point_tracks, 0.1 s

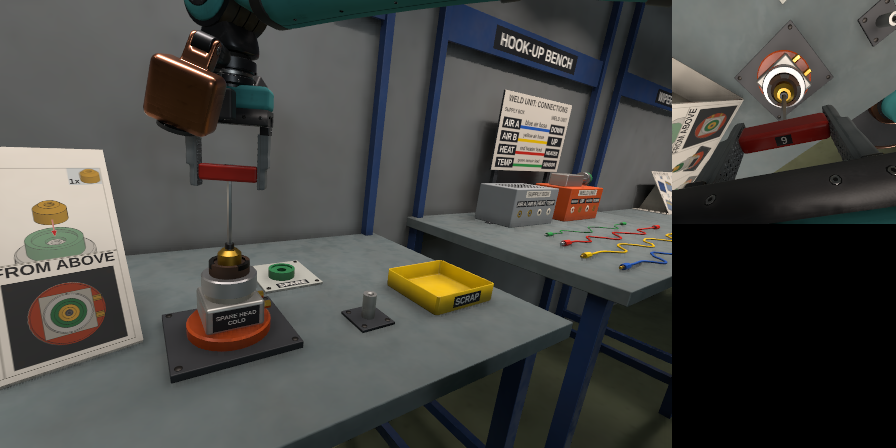R -149 -63 461, -7 97 24, 100 6 4, 79. Camera 306, 7 -97 -24
0: (227.9, 85.6, 0.432)
1: (192.0, 175.1, 0.459)
2: (264.2, 180.1, 0.463)

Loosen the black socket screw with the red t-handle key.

0: (227.3, 86.0, 0.432)
1: (194.8, 178.3, 0.435)
2: (257.5, 177.7, 0.487)
